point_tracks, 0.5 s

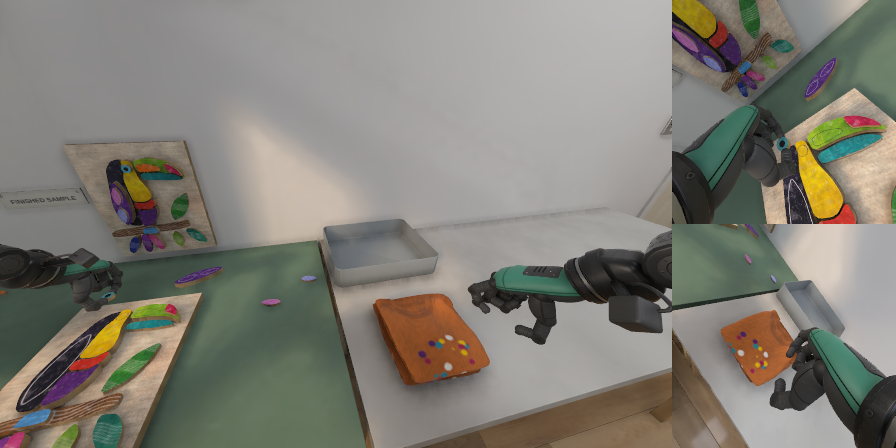R 285 172 389, 0 88 48, -61 -38 69, 23, tips 17 21 107, 16 73 107, 6 43 74, -10 41 66, -21 39 59. L -521 174 516, 0 88 47, 18 47 -87, 9, tips 17 -30 107, 18 -62 108, 6 -44 64, -10 -42 58, -22 -41 52. Base. Camera 1289, 0 -88 -48
0: (527.6, 268.0, 0.331)
1: (513.7, 330.8, 0.374)
2: (486.0, 313.9, 0.404)
3: (0.017, 0.021, 0.107)
4: (0.016, 0.073, 0.107)
5: (0.006, 0.043, 0.074)
6: (-0.010, 0.041, 0.066)
7: (-0.021, 0.039, 0.059)
10: (80.9, 256.2, 0.460)
11: (104.6, 303.1, 0.504)
12: (113.1, 293.8, 0.529)
13: (0.017, -0.030, 0.107)
14: (0.018, -0.062, 0.108)
15: (0.006, -0.044, 0.064)
16: (-0.010, -0.042, 0.058)
17: (-0.022, -0.041, 0.052)
base: (0.000, 0.000, 0.000)

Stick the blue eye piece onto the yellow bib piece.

0: (528.3, 268.2, 0.333)
1: (514.4, 330.8, 0.375)
2: (486.5, 313.9, 0.405)
3: (0.017, 0.020, 0.107)
6: (-0.010, 0.041, 0.065)
10: (82.2, 255.7, 0.460)
11: (106.9, 301.2, 0.508)
12: (112.8, 294.7, 0.525)
13: (0.017, -0.031, 0.106)
14: (0.019, -0.057, 0.105)
15: (0.006, -0.044, 0.065)
16: (-0.011, -0.043, 0.057)
17: (-0.021, -0.040, 0.053)
base: (0.000, -0.001, 0.000)
